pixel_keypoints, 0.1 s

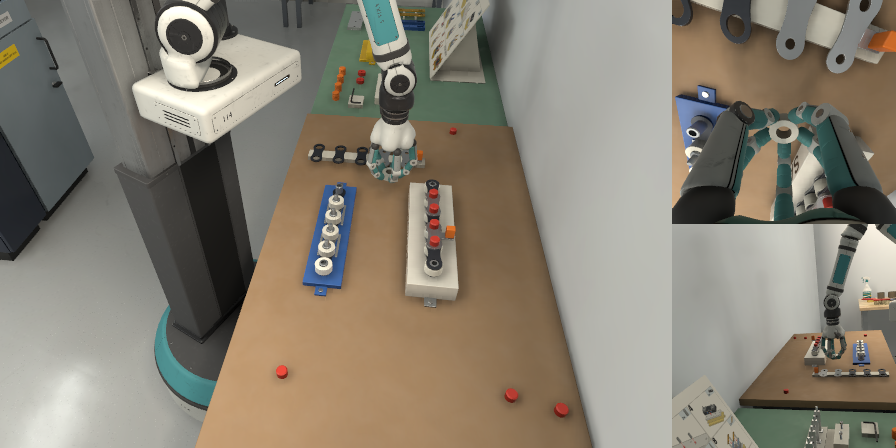R 132 -128 1170, 0 72 69, 70 49 -52, 30, tips 0 -23 146, 21 -7 146, 14 18 146, -13 19 146, -22 -7 147. Base. Camera 1620, 0 -72 -69

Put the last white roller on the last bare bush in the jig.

R536357486528416483539424491t500513494i482506490m488483489r511485490l520506490
